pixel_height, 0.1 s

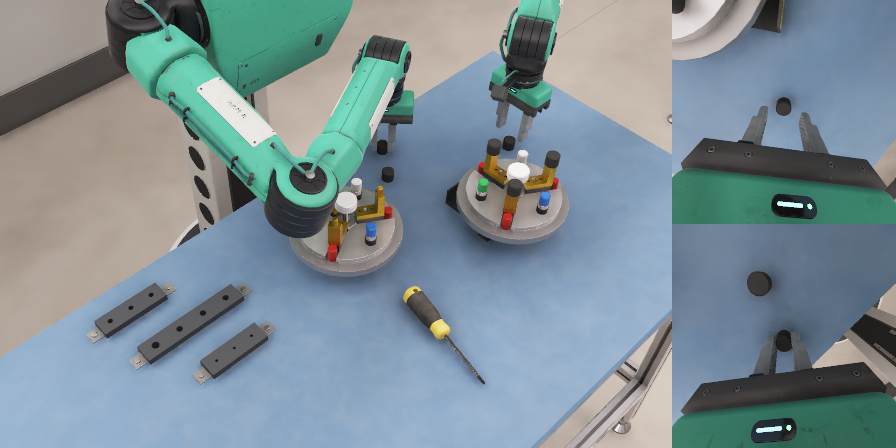R 87 1095 1186, 1 100 -1, -100 1 7, 21. L 342 1065 1199, 0 100 -1, -66 0 75, 44. Base. Camera 1116, 0 75 66, 100 0 0

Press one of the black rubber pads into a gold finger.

R382138036500500500479 B500500500
